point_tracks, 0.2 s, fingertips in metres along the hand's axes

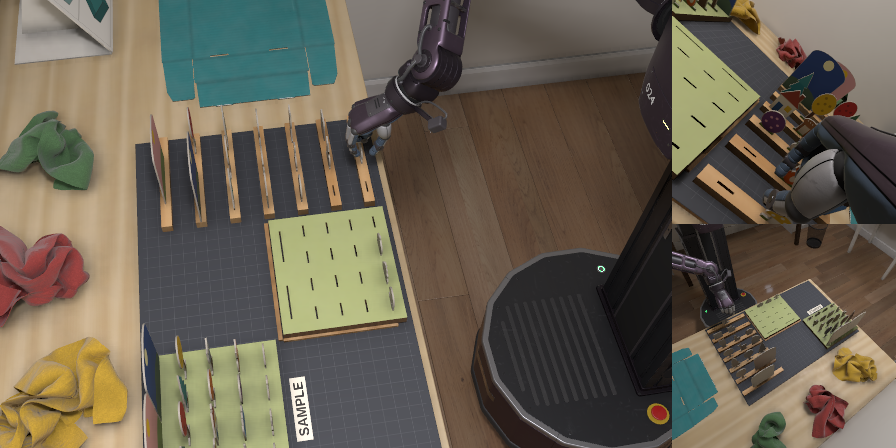R 49 -124 1427, -7 57 82, -99 9 -15, 7, tips 12 26 104, 13 53 105, 6 37 62, -9 34 55, -18 33 50. Base. Camera 1206, 0 -56 -83
0: (371.6, 101.3, 1.329)
1: (371.8, 149.4, 1.429)
2: (356.3, 150.6, 1.425)
3 thumb: (0.012, 0.026, 0.104)
4 index: (0.013, 0.053, 0.105)
5 middle: (0.006, 0.037, 0.062)
6 ring: (-0.009, 0.034, 0.055)
7 little: (-0.018, 0.033, 0.050)
base: (0.000, 0.000, 0.000)

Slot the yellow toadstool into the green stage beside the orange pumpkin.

0: (367.8, 88.7, 1.356)
1: (368.4, 136.6, 1.457)
2: (353.1, 137.7, 1.453)
4 index: (0.012, 0.053, 0.105)
5 middle: (0.005, 0.037, 0.062)
6 ring: (-0.009, 0.034, 0.054)
